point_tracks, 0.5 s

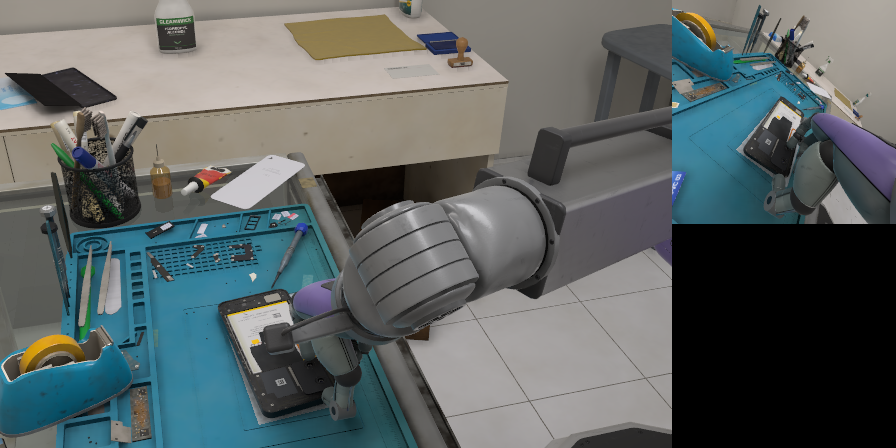R -14 142 683, -5 85 53, -36 -51 78, 21, tips 16 19 106, 16 76 105, 7 35 84, -9 31 76, -18 31 67. Camera 504, 1 -84 -54
0: (324.9, 272.4, 0.620)
1: (327.1, 397.7, 0.667)
2: (311.2, 366.5, 0.700)
3: (0.016, 0.019, 0.106)
4: (0.016, 0.076, 0.105)
5: (0.007, 0.035, 0.084)
6: (-0.009, 0.031, 0.076)
7: (-0.018, 0.031, 0.067)

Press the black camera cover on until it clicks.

0: (327.8, 285.5, 0.608)
1: (334.9, 411.2, 0.657)
2: (318.2, 378.8, 0.689)
3: (0.016, 0.019, 0.105)
5: (0.007, 0.036, 0.086)
6: (-0.008, 0.031, 0.078)
7: (-0.018, 0.033, 0.071)
